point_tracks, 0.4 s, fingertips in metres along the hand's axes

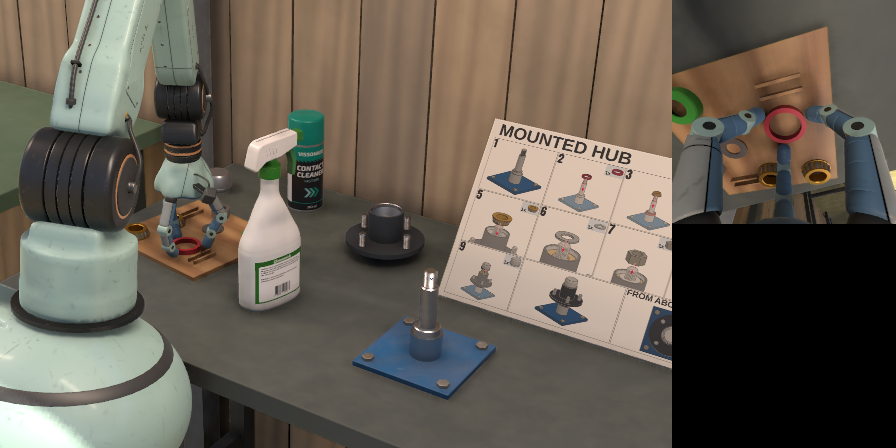R -249 27 1860, -3 90 43, -100 0 -6, 54, tips 0 -33 146, 32 18 147, -31 17 147. Base. Camera 856, 2 -90 -43
0: (182.8, 172.4, 1.809)
1: (207.6, 239.0, 1.863)
2: (162.7, 239.1, 1.858)
3 thumb: (0.000, -0.033, 0.146)
4 index: (0.032, 0.018, 0.147)
5 middle: (-0.031, 0.017, 0.147)
base: (0.000, 0.000, 0.000)

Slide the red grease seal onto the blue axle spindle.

0: (182.8, 173.4, 1.810)
1: (201.0, 239.9, 1.863)
2: (169.5, 240.0, 1.860)
3 thumb: (0.000, -0.027, 0.147)
4 index: (0.026, 0.015, 0.147)
5 middle: (-0.024, 0.014, 0.147)
